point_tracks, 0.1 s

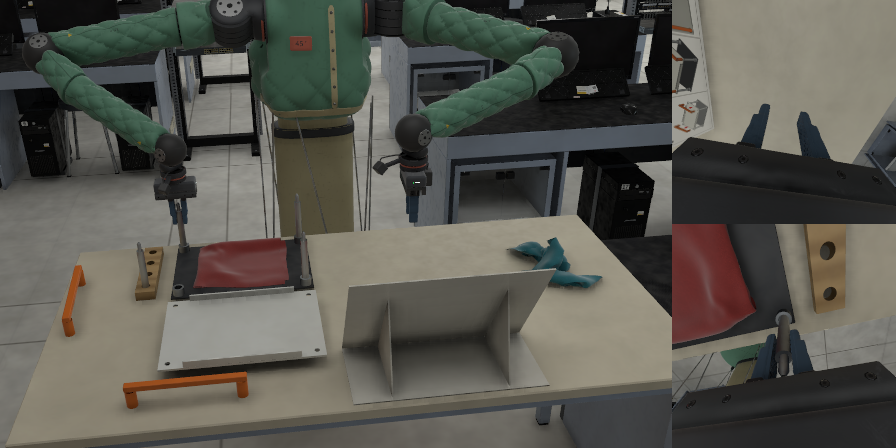R -437 -14 2055, 3 89 46, -99 8 -9, 17. L 186 -26 1792, 3 89 46, -6 -45 89, 38. Base. Camera 1029, -2 -89 -46
0: (173.6, 179.1, 1.999)
1: (185.9, 217.7, 2.056)
2: (172.5, 218.7, 2.053)
10: (412.0, 166.8, 1.737)
11: (409.1, 207.1, 1.817)
12: (412.7, 217.4, 1.766)
base: (0.000, 0.000, 0.000)

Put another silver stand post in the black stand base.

0: (173.8, 178.7, 2.001)
1: (190.8, 217.1, 2.058)
2: (167.6, 218.8, 2.052)
10: (412.0, 166.7, 1.737)
11: (409.1, 207.0, 1.817)
12: (412.7, 217.3, 1.766)
